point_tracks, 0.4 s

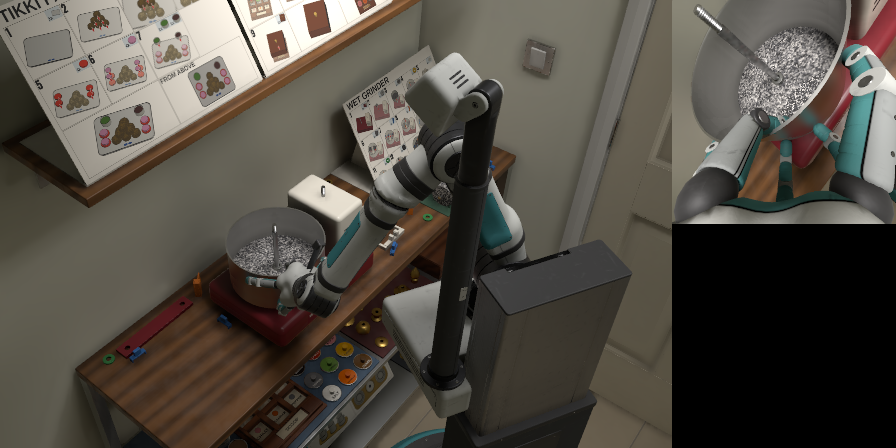R -106 129 1741, -29 -5 96, 22 97 12, 54, tips 0 3 139, 89 -22 144, 27 43 148, -27 43 149, -88 -24 145. Base. Camera 2286, 0 -74 -68
0: (301.2, 286.4, 1.627)
1: (284.7, 263.8, 1.737)
2: (292.0, 294.9, 1.746)
3: (0.000, 0.003, 0.139)
4: (0.089, -0.022, 0.144)
5: (0.027, 0.043, 0.148)
6: (-0.027, 0.043, 0.149)
7: (-0.088, -0.024, 0.145)
base: (0.000, 0.000, 0.000)

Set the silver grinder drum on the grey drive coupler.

0: (302.4, 291.3, 1.630)
1: (286.2, 269.3, 1.739)
2: (291.6, 293.4, 1.749)
3: (0.000, 0.017, 0.127)
4: (0.075, -0.026, 0.149)
5: (0.025, 0.033, 0.147)
6: (-0.023, 0.030, 0.147)
7: (-0.073, -0.029, 0.149)
